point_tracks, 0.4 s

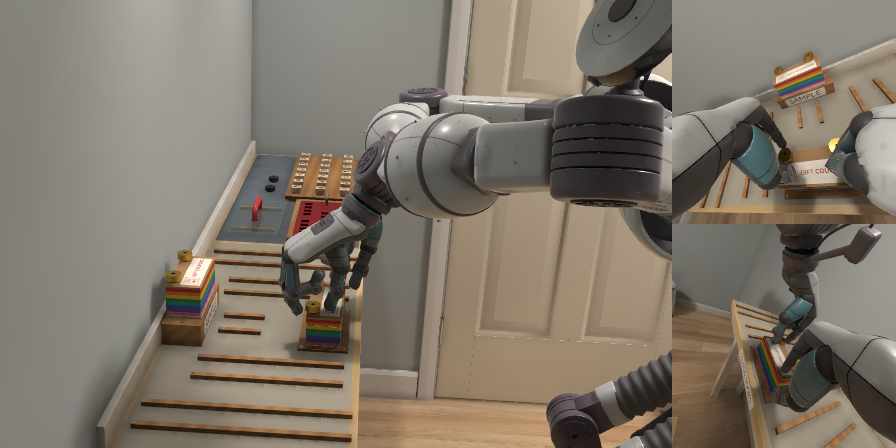R 19 98 1498, -18 98 11, -58 -2 -81, 16, tips 22 32 153, 23 84 155, 9 54 93. L -38 129 1390, -1 92 40, 96 -10 24, 19, tips 21 -29 153, 23 -84 155, 9 -53 90. Base. Camera 681, 4 -94 -35
0: (358.2, 211.9, 1.486)
1: (351.5, 278.0, 1.513)
2: (339.7, 278.7, 1.483)
3: (0.022, 0.032, 0.153)
4: (0.023, 0.084, 0.155)
5: (0.009, 0.054, 0.093)
10: (311.5, 235.0, 1.342)
11: (323.4, 300.1, 1.395)
12: (300.5, 303.1, 1.385)
13: (0.021, -0.029, 0.153)
14: (0.023, -0.084, 0.155)
15: (0.009, -0.053, 0.090)
base: (0.000, 0.000, 0.000)

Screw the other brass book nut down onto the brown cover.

0: (357.4, 214.6, 1.486)
1: (351.1, 280.5, 1.515)
2: (339.5, 281.4, 1.486)
4: (0.023, 0.081, 0.154)
10: (312.8, 236.1, 1.342)
11: (321.0, 299.8, 1.400)
12: (302.5, 305.5, 1.381)
13: (0.022, -0.033, 0.154)
14: (0.022, -0.084, 0.155)
15: (0.009, -0.054, 0.093)
